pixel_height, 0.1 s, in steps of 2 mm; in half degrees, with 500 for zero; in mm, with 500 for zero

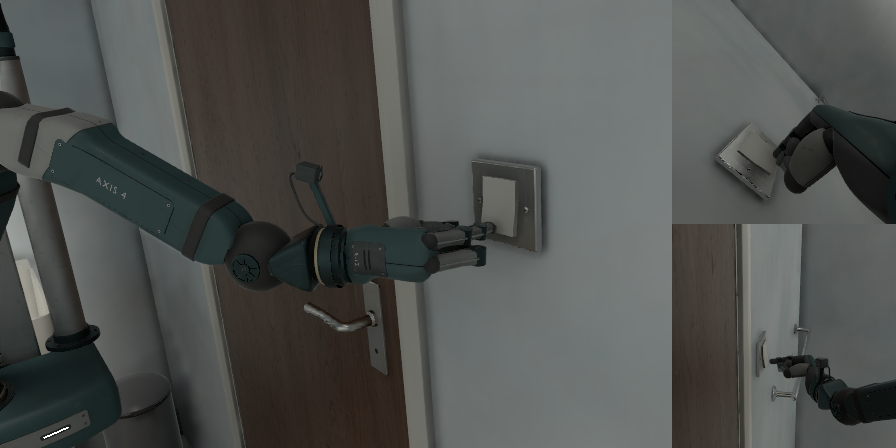R 127 196 582, 94 2 34, 34 -3 -94, 0, tips 21 44 80, 17 48 124, 6 44 74. Camera 1418, -3 28 96, 99 11 0

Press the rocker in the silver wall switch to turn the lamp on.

R488227611500499500500t500500500i500500500m500500500
